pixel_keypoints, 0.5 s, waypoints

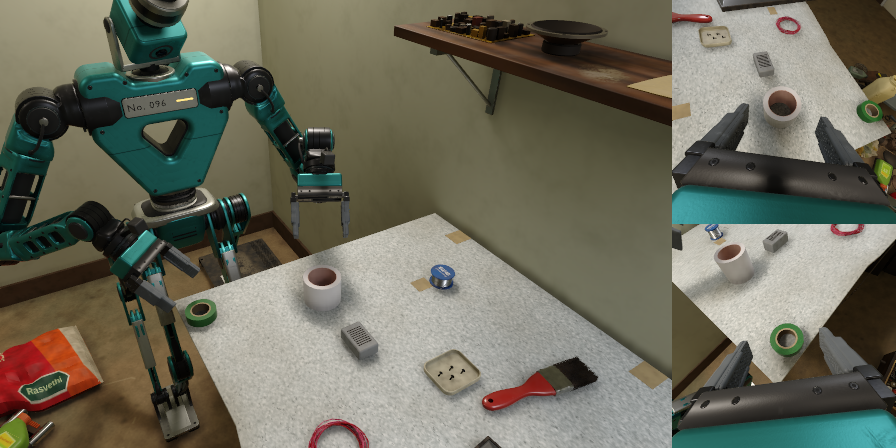R -308 125 934, 75 62 23, -20 54 -82, 94. L -32 16 998, 3 97 -26, -100 2 -5, 94. Camera 694, 1 -83 -55

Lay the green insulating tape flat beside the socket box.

R312563518372591517347647518 L483430500
